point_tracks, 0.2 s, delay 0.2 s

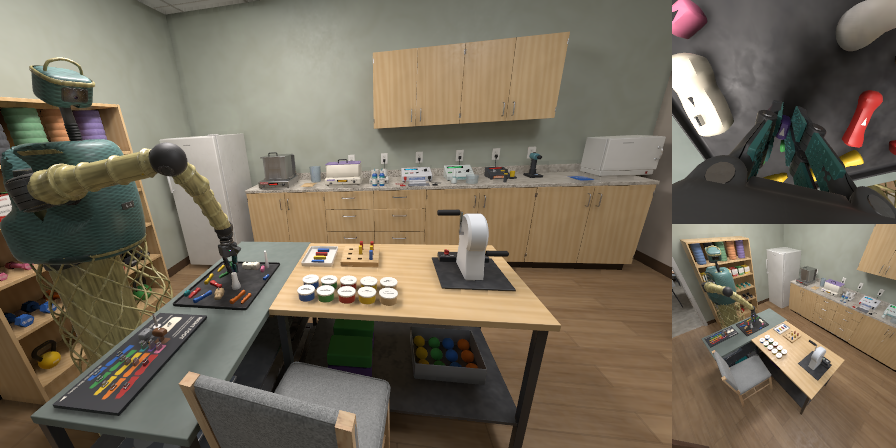R -543 238 1476, 7 94 33, -70 28 -65, 15. Base. Camera 712, -6 -94 -33
0: (227.1, 247.4, 1.437)
1: (234.6, 267.1, 1.488)
2: (228.3, 269.6, 1.465)
base: (0.000, 0.000, 0.000)

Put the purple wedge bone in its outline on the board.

0: (226.5, 244.2, 1.431)
1: (233.3, 264.4, 1.479)
2: (228.4, 266.3, 1.462)
